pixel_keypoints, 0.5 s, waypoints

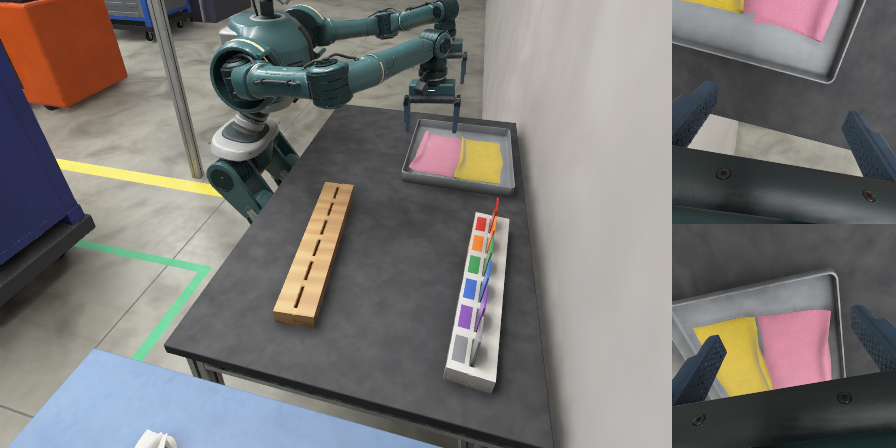R 251 -256 1093, 10 80 59, -95 -9 28, 110. L 351 -472 1356, 12 80 59, -95 -8 29, 110. Base. Camera 654, 0 -78 -62

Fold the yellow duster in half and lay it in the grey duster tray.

done
